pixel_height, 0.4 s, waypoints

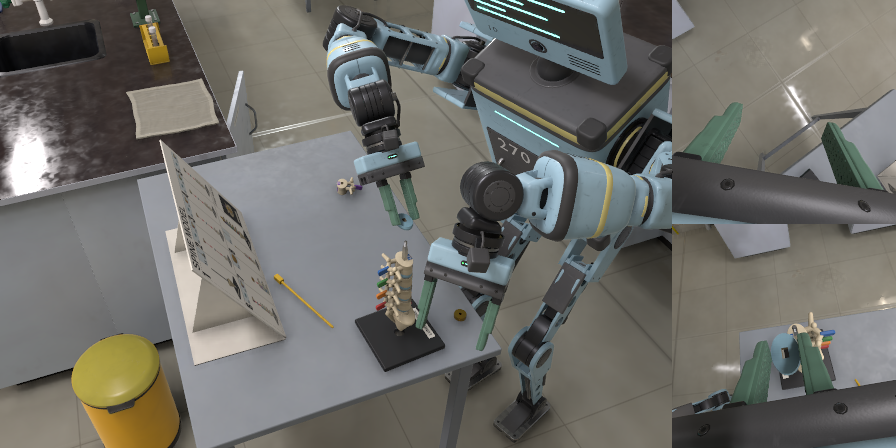R 105 757 846, 27 74 -61, -91 0 -40, 27. L 149 728 568, -23 87 -45, -90 -1 44, 78. Base. Camera 1057, -2 67 74, 100 2 0

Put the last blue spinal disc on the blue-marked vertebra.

R404227297500500500474 L450329328
